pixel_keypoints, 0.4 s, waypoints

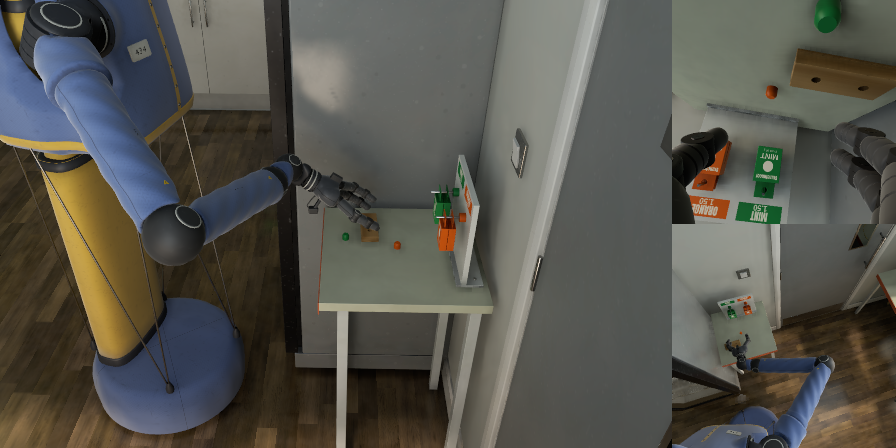R 94 -34 1717, 84 44 33, -7 -51 86, 110, tips 0 -70 177, 15 62 178, -15 62 178. Base. Camera 1073, 0 -81 -58

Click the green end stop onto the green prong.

R491449499525497512520471497t500514499i500482496m500482496 B500500500
